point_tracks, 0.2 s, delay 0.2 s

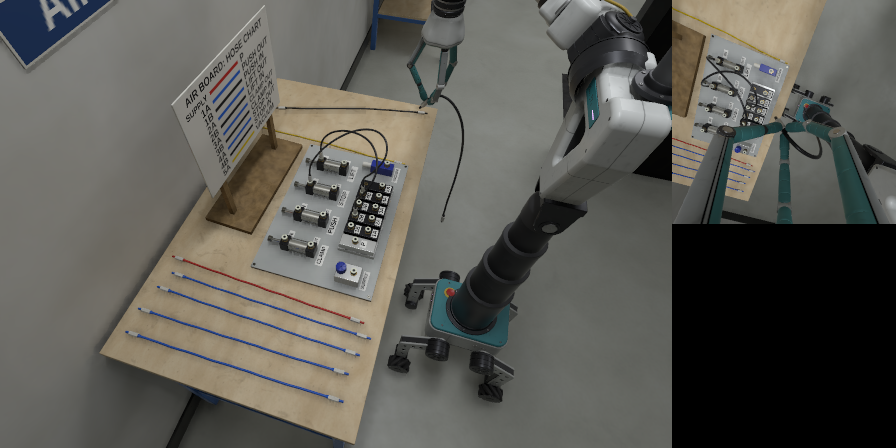R 222 -300 907, 3 55 83, 89 36 -27, 6, tips 0 -10 199, 8 5 199, -8 6 199. Base. Camera 1841, -1 -56 -83
0: (438.3, 49.4, 0.808)
1: (423.1, 95.0, 0.911)
2: (433.7, 98.0, 0.904)
3: (0.000, -0.010, 0.199)
4: (0.008, 0.005, 0.199)
5: (-0.008, 0.006, 0.199)
base: (0.000, 0.000, 0.000)

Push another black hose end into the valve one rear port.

0: (417.5, 109.9, 0.808)
1: (404.6, 149.5, 0.909)
2: (412.8, 151.7, 0.905)
3: (0.000, -0.004, 0.197)
4: (0.000, 0.000, 0.196)
5: (0.000, 0.000, 0.196)
